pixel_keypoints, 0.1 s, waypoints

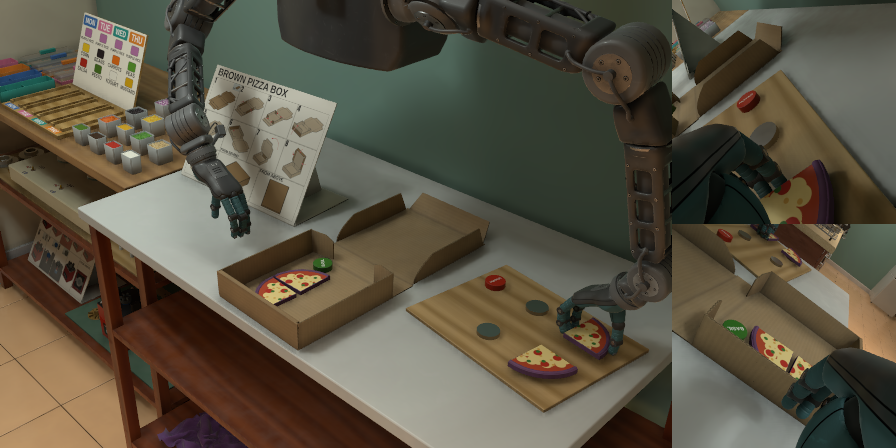R -228 -7 1750, 0 88 48, 69 34 -64, 88, tips 15 -5 125, 21 98 125, 4 98 125, -12 99 121. L 470 205 1492, 0 87 49, 58 40 -71, 74, tips 15 -3 124, 21 -92 126, 3 -92 125, -12 -92 121. Base. Camera 1793, 0 -87 -49

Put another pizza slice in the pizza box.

R390418500378480501410508499t500500500i500500500m500500500r500500500 L764583500771680504738649496t500490500i500504500m501502500r500501500 B500500500
